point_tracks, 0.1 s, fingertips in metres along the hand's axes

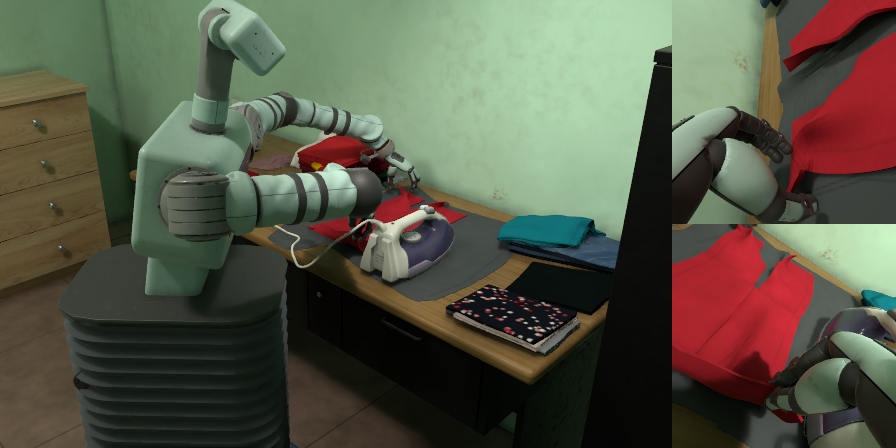R 51 31 1668, -15 82 55, 87 -15 46, 0, tips 12 36 105, 19 44 106, 4 40 105. L 197 -109 2012, 5 81 58, -97 -10 22, 43, tips 13 -11 104, 17 -67 106, 4 -68 105. Camera 788, -1 -91 -42
0: (364.0, 194.4, 1.602)
1: (352.0, 236.2, 1.663)
2: (358.9, 234.9, 1.672)
3 thumb: (0.012, 0.036, 0.105)
4 index: (0.019, 0.044, 0.106)
5 middle: (0.004, 0.040, 0.105)
10: (401.3, 151.1, 1.942)
11: (390.5, 185.5, 2.019)
12: (411.6, 187.3, 2.005)
13 thumb: (0.013, -0.011, 0.104)
14 index: (0.017, -0.067, 0.106)
15 middle: (0.004, -0.068, 0.105)

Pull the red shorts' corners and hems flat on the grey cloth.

0: (363.9, 194.4, 1.602)
1: (351.9, 236.2, 1.663)
2: (358.9, 234.9, 1.672)
3 thumb: (0.020, 0.080, 0.074)
4 index: (0.014, 0.012, 0.086)
5 middle: (0.004, 0.028, 0.096)
10: (401.6, 151.7, 1.943)
11: (390.7, 186.0, 2.020)
12: (411.9, 187.8, 2.006)
13 thumb: (0.013, -0.011, 0.105)
14 index: (0.017, -0.066, 0.106)
15 middle: (0.004, -0.067, 0.106)
